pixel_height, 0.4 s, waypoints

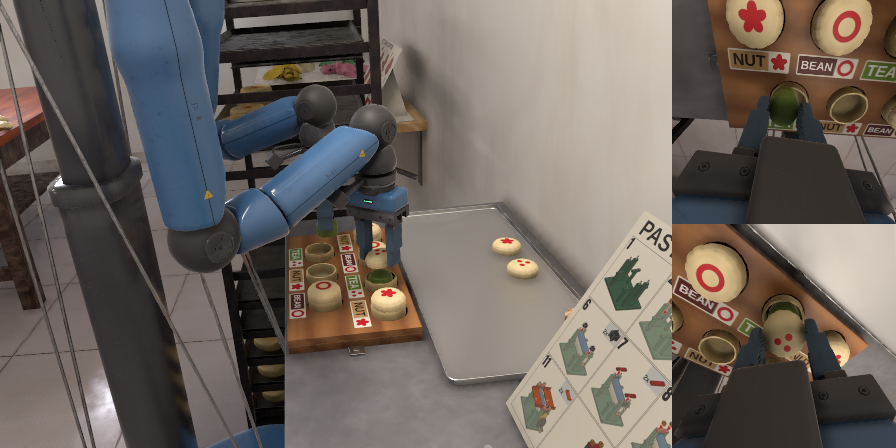R 44 458 898, 1 100 0, 80 -1 -60, 46. L -50 447 1036, 1 100 0, -2 0 -100, 33. Base. Camera 544, -3 40 91, 100 7 0

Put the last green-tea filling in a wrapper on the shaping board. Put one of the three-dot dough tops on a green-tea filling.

R378253085500500500498 L316226088499500501498 B500500500
